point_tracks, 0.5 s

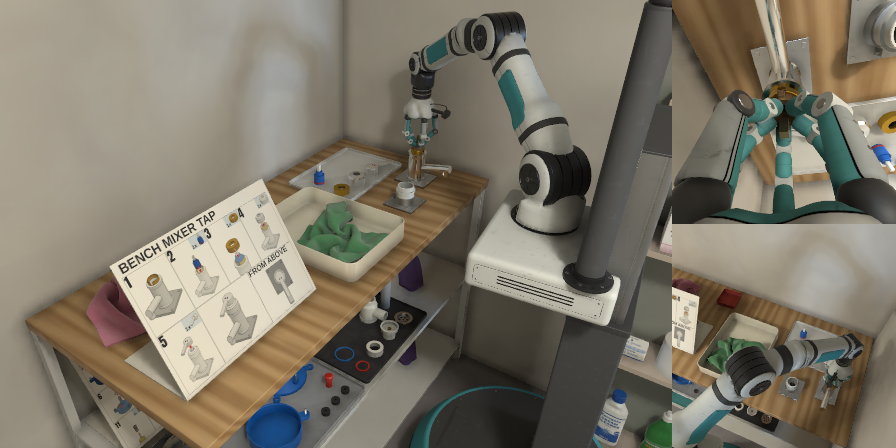R 265 -266 1816, 1 85 53, -98 -8 16, 16, tips 0 -16 145, 16 -5 145, 10 14 145, -10 13 145, -15 -5 145. Base. Camera 871, -1 -85 -53
0: (419.8, 104.5, 1.753)
1: (423.0, 140.7, 1.813)
2: (411.6, 140.0, 1.819)
3: (0.000, -0.016, 0.145)
4: (0.016, -0.005, 0.145)
5: (0.010, 0.014, 0.145)
6: (-0.010, 0.013, 0.145)
7: (-0.015, -0.005, 0.145)
base: (0.000, 0.000, 0.000)

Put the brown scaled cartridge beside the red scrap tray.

0: (421.0, 87.9, 1.724)
1: (423.8, 125.2, 1.785)
2: (413.2, 124.6, 1.790)
3: (0.000, 0.010, 0.127)
4: (-0.019, 0.006, 0.117)
5: (-0.010, -0.015, 0.117)
6: (0.012, -0.016, 0.116)
7: (0.018, 0.006, 0.117)
